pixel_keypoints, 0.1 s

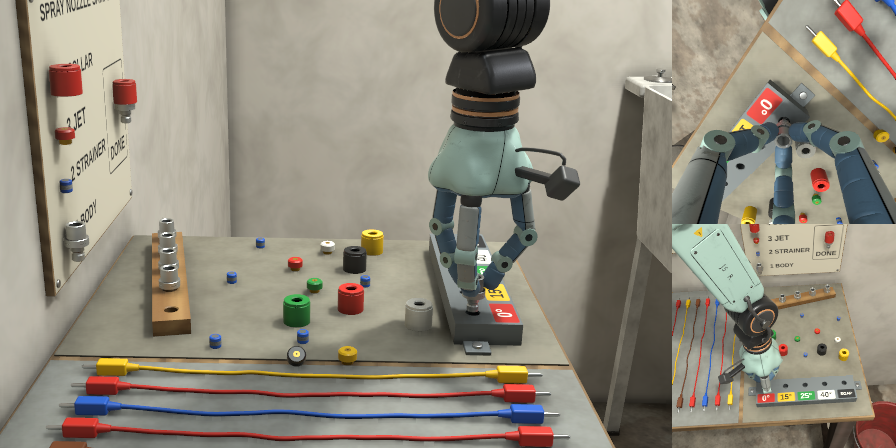R 132 50 817, 0 94 34, -99 6 -16, 12, tips 0 -15 146, 12 7 146, -12 7 146. Camera 373, 2 -94 -33

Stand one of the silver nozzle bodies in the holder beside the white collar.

R643409503645587502626589504t500508496i491495495m510494494
